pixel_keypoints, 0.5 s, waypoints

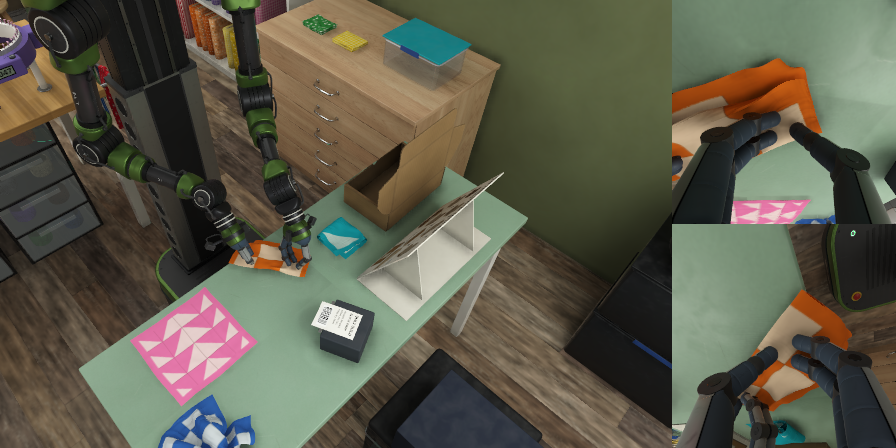R -261 99 1451, 24 61 76, -46 -62 64, 13, tips 0 -15 146, 12 17 147, -12 14 147. L -122 114 1445, -10 81 58, 78 43 -46, 10, tips 0 15 146, 12 -12 146, -12 -14 146. Base. Camera 1204, 2 -64 -77

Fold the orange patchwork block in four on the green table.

R398520494416557498413550493t500500500i500497501m500501500 L464492519468545518458537518t500500500i500495502m500500500 B500500500
